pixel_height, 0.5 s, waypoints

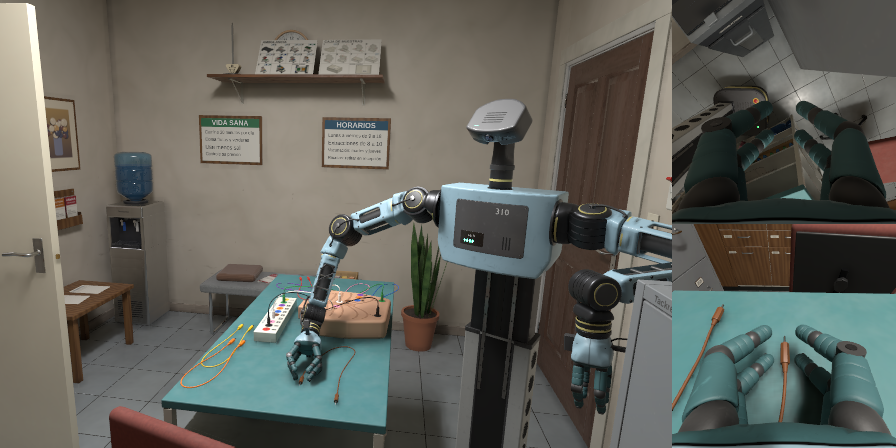R -82 666 1150, -10 42 -90, -99 0 11, 23, tips 18 -20 131, 19 20 131, -19 20 131, -19 -20 131. L 513 486 765, 8 99 -6, -62 1 -78, 24, tips 19 20 131, 19 -20 131, -19 -20 131, -19 20 131. Base. Camera 693, 0 19 98, 100 -2 0

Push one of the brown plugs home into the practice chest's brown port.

R301371027501500500482t500511500i500492500m500491500r500508500 L590398208500500501500i500500500m500500500r500500500 B500500500
